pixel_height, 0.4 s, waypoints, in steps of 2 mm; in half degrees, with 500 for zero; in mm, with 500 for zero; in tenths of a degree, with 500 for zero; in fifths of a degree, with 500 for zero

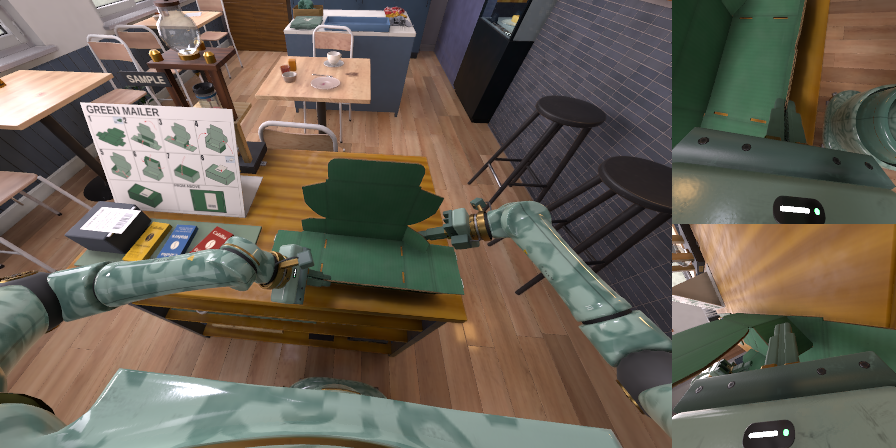R 232 499 340, -73 64 25, 65 76 -7, 0. L -27 490 210, 66 73 17, -10 32 -94, 3. Base. Head 6 53. Camera 1345, 0 80 61, 100 0 0

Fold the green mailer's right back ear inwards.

R403242420515517486500 L324280426499500499497 B500500500
